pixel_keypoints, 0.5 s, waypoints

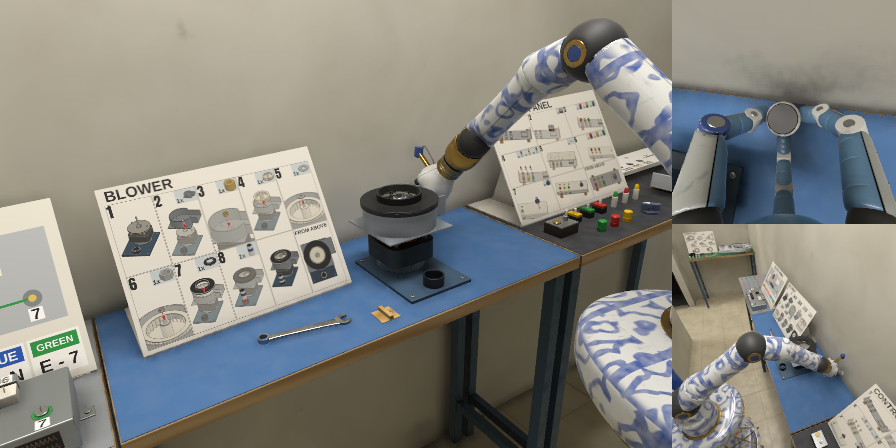R 187 -36 1267, -45 57 69, 90 29 34, 32, tips 0 -25 146, 22 14 146, -18 11 145. Base. Camera 1351, -7 -92 -39

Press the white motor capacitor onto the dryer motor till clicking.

R602427497568469499580475495t500513495i487487493m508495497
